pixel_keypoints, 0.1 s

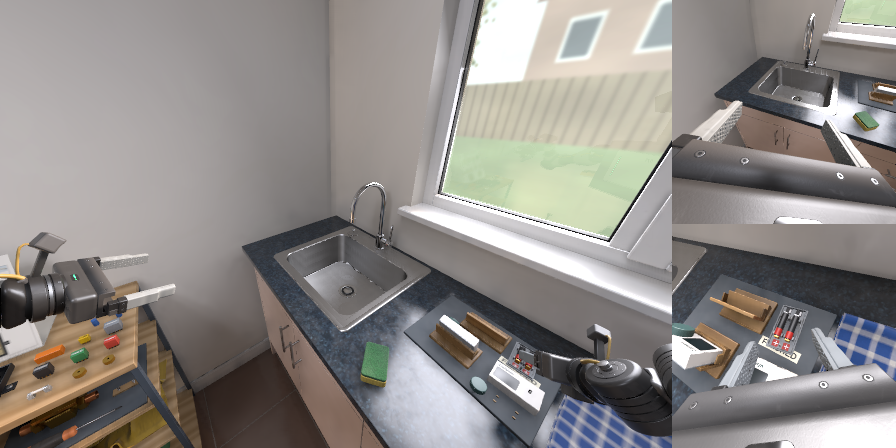R 499 327 535, 22 32 92, 95 14 -27, 74. L -372 102 455, 49 -5 87, 79 43 -43, 110. Base. Camera 627, 0 -89 -45

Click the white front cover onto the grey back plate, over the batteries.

R763734459685704457731708494 L225602501332600501303549500 B500500500
